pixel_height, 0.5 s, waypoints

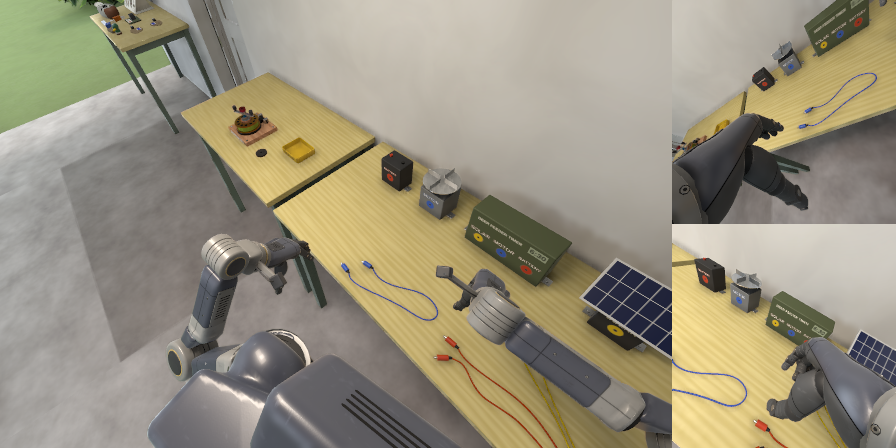R 220 728 352, -21 96 20, 67 -1 74, 33, tips 15 12 125, 15 76 126, 6 43 74, -10 40 66, -22 39 59. L -190 695 422, 0 100 0, -60 0 -80, 96, tips 15 12 123, 21 -106 124, 4 -106 125, -13 -107 122, -28 -104 102. Base. Camera 925, -9 77 63, 99 12 0

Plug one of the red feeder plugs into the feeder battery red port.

R469335095521509523482t500512500i500489499m500500500r500500500l500500500 L293272230500500500500
